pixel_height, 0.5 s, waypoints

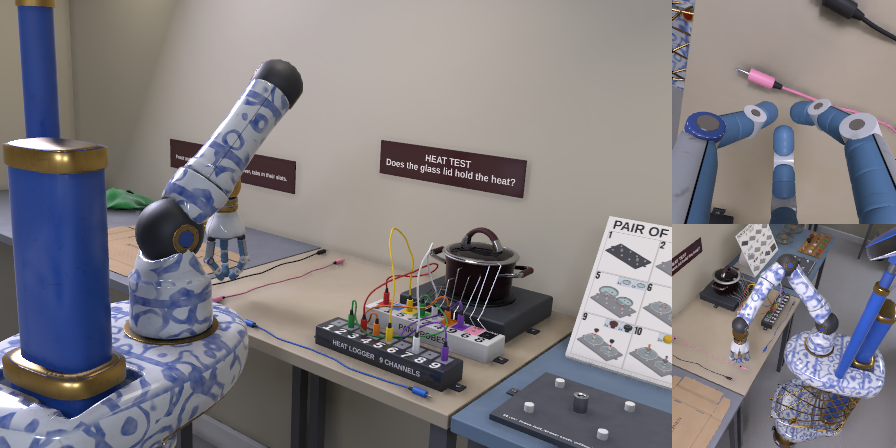R -232 524 1585, 2 100 1, 72 -2 70, 12, tips 0 -14 147, 12 7 147, -12 7 146. Base. Camera 590, 1 24 97, 100 -4 0

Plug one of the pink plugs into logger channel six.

R224277053501491500499t500501500i500500500m500500500 B500500500
